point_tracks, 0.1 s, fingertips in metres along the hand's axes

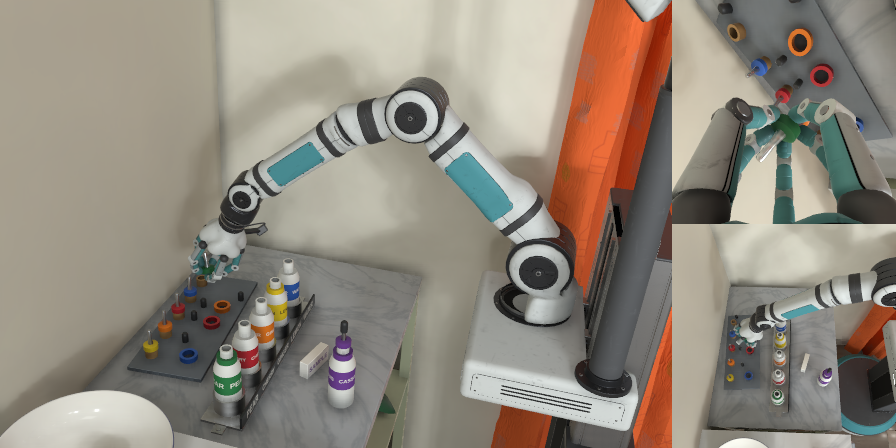R -294 101 1578, -45 68 59, -31 50 -81, 26, tips 0 -21 146, 20 -6 145, 13 17 145, -12 16 146, -18 -6 146. Base. Camera 995, 4 -88 -46
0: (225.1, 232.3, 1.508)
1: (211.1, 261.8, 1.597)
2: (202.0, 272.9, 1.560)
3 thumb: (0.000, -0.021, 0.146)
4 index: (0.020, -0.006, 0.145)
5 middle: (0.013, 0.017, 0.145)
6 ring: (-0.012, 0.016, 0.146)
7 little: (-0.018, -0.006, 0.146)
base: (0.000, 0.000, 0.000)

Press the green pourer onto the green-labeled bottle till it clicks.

0: (227.5, 239.3, 1.462)
1: (212.1, 272.1, 1.544)
2: (205.9, 279.9, 1.519)
3 thumb: (0.000, -0.006, 0.138)
4 index: (0.004, -0.004, 0.137)
5 middle: (0.002, 0.004, 0.137)
6 ring: (-0.001, 0.000, 0.136)
7 little: (-0.001, -0.001, 0.136)
